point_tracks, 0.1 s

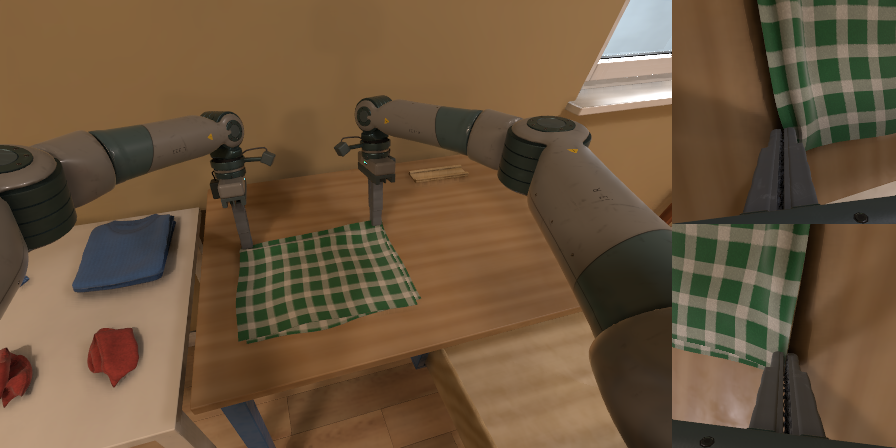R 101 -11 799, 6 89 45, -24 -43 87, 3. L -211 43 737, 7 89 46, 24 43 -87, 2. Base. Head -14 41. Camera 1385, 0 -75 -66
0: (374.4, 173.6, 0.744)
1: (376.1, 220.4, 0.789)
2: (373.0, 216.8, 0.809)
10: (234.7, 193.9, 0.682)
11: (245.6, 243.4, 0.727)
12: (245.7, 238.9, 0.746)
base: (0.000, 0.000, 0.000)
head: (-0.251, 0.720)

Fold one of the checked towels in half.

0: (373.6, 173.1, 0.747)
1: (376.2, 220.4, 0.788)
2: (372.2, 215.8, 0.814)
10: (234.9, 193.2, 0.684)
11: (245.7, 244.2, 0.722)
12: (245.7, 236.7, 0.755)
head: (-0.252, 0.721)
